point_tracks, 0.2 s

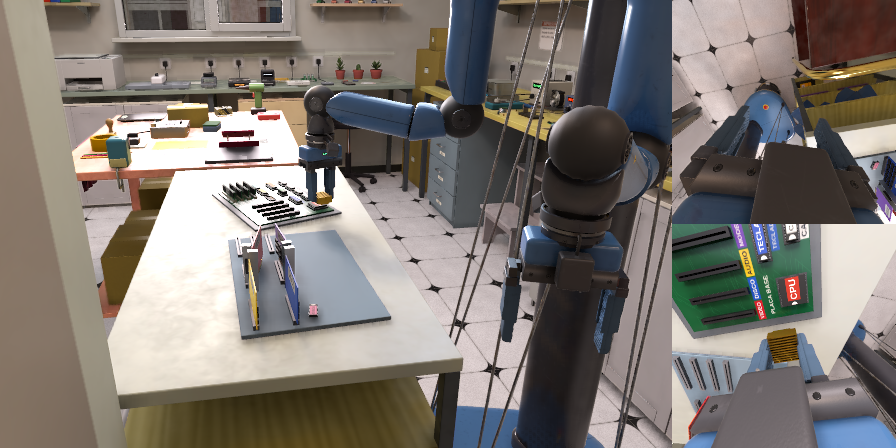R -37 -72 1295, 0 93 36, 86 -18 48, 37. L 254 127 614, -1 94 35, -98 -8 20, 94. Base. Camera 477, 0 -93 -37
0: (319.3, 145.5, 1.252)
1: (309.6, 195.5, 1.282)
2: (329.7, 191.9, 1.309)
10: (570.2, 236.3, 0.572)
11: (502.1, 326.0, 0.625)
12: (605.9, 338.1, 0.603)
base: (0.000, 0.000, 0.000)

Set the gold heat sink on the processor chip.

0: (316.5, 142.3, 1.294)
1: (313.6, 189.7, 1.333)
2: (320.5, 188.4, 1.342)
10: (570.0, 236.3, 0.572)
11: (502.0, 325.9, 0.626)
12: (605.7, 338.0, 0.603)
